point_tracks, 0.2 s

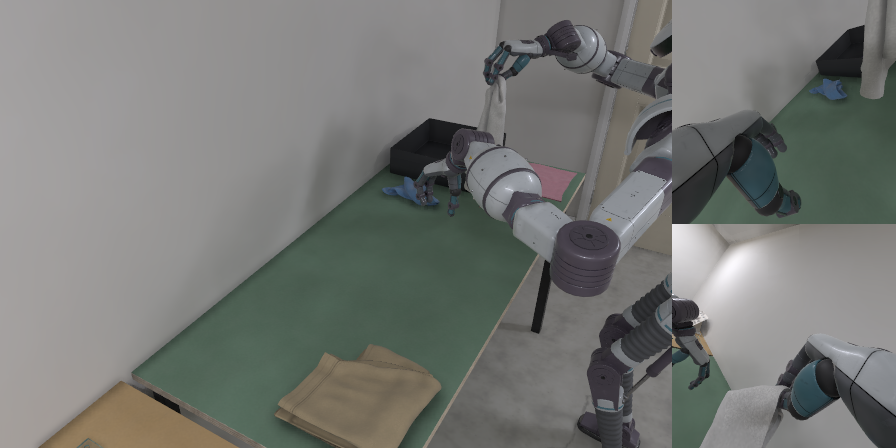R 481 -441 1816, -59 75 31, -78 -43 -45, 0, tips 19 48 153, 31 64 155, 5 61 153. L 293 -58 1687, 2 85 52, 61 40 -69, 70, tips 22 -13 153, 30 -103 155, 6 -103 155. Base. Camera 1905, -2 -85 -52
0: (518.8, 45.8, 1.779)
1: (494.3, 80.6, 1.820)
2: (489.9, 77.1, 1.811)
3: (0.019, 0.048, 0.153)
4: (0.031, 0.064, 0.155)
5: (0.005, 0.061, 0.153)
10: (441.0, 164.2, 1.624)
11: (449.8, 208.6, 1.656)
12: (426.7, 196.6, 1.718)
13: (0.022, -0.013, 0.153)
14: (0.030, -0.103, 0.155)
15: (0.006, -0.103, 0.155)
base: (0.000, 0.000, 0.000)

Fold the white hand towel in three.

0: (517.9, 38.7, 1.757)
1: (491.2, 72.8, 1.795)
2: (487.1, 68.8, 1.786)
3: (0.025, 0.083, 0.136)
4: (0.028, 0.038, 0.142)
5: (0.006, 0.053, 0.149)
10: (441.0, 164.3, 1.624)
11: (449.8, 208.6, 1.656)
12: (426.7, 196.6, 1.717)
15: (0.006, -0.104, 0.155)
